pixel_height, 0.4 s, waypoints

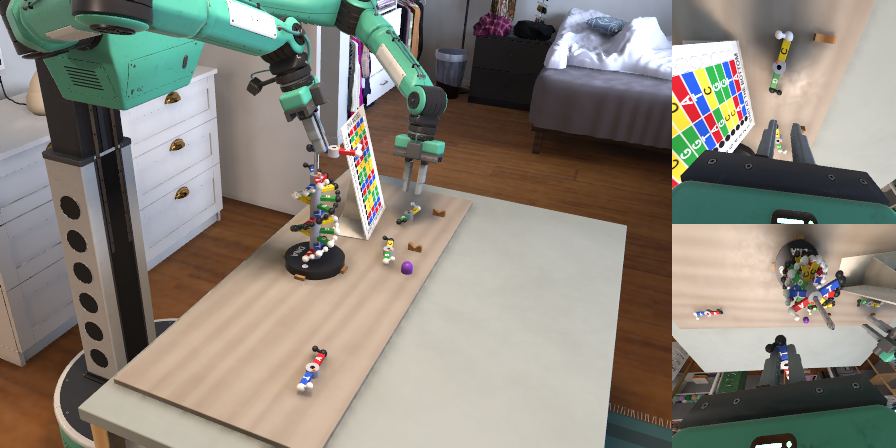R -18 445 1140, 37 93 -9, 23 0 97, 11. L 202 643 1380, -10 97 -21, 89 0 -46, 21. Base. Camera 770, 1 48 88, 100 -3 0

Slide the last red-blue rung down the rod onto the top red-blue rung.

R310115361500545500489 L414195066486518509500 B500500500
